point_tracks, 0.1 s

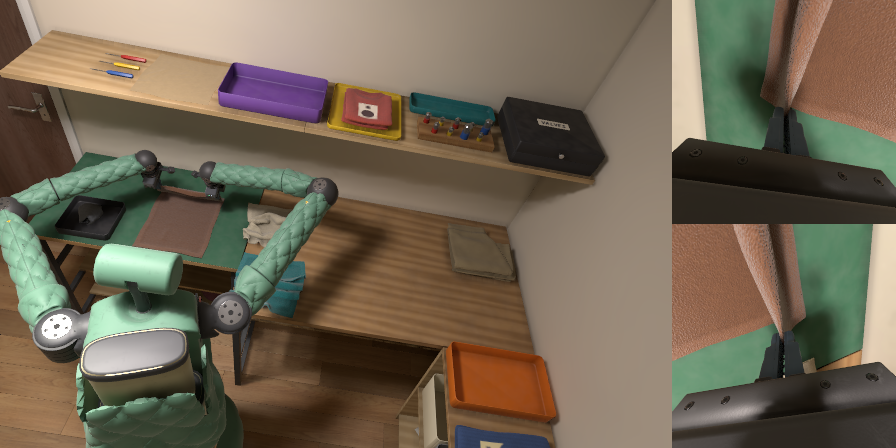R -536 -127 1991, -11 41 91, 14 -90 42, 4. L -797 -172 1981, -11 41 91, -14 90 -42, 4. Base. Camera 1547, 15 -67 -73
0: (212.4, 181.8, 1.882)
1: (215.6, 197.1, 1.986)
2: (217.0, 192.5, 1.996)
10: (150.5, 171.0, 1.872)
11: (156.9, 186.9, 1.976)
12: (158.5, 182.4, 1.986)
base: (0.000, 0.000, 0.000)

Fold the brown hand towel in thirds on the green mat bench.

0: (211.3, 186.2, 1.880)
1: (214.6, 201.5, 1.983)
2: (215.9, 197.4, 1.992)
10: (149.3, 175.4, 1.869)
11: (155.8, 191.3, 1.972)
12: (157.3, 187.0, 1.982)
